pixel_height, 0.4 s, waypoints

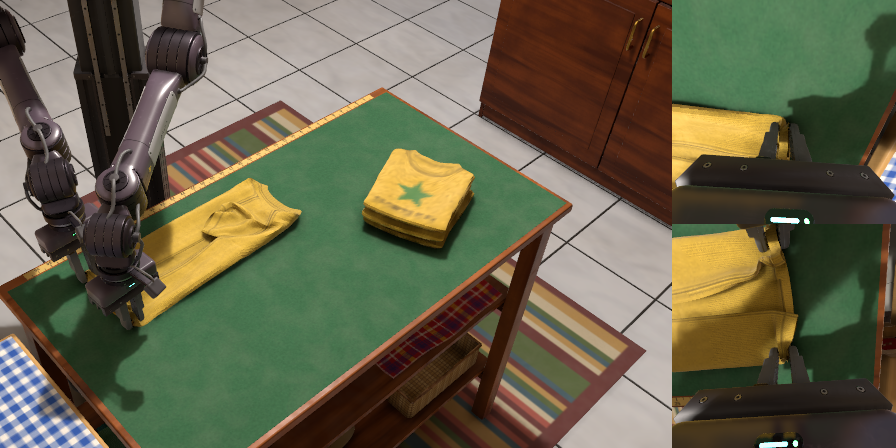R -395 1106 1006, 14 99 -9, -72 5 -69, 15. L -294 1106 903, 4 100 3, -67 5 -74, 15. Base. Camera 1121, 4 69 72, 100 -6 0

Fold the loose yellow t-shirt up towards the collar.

R089271012500500500492 L134316011500500501492 B500500500
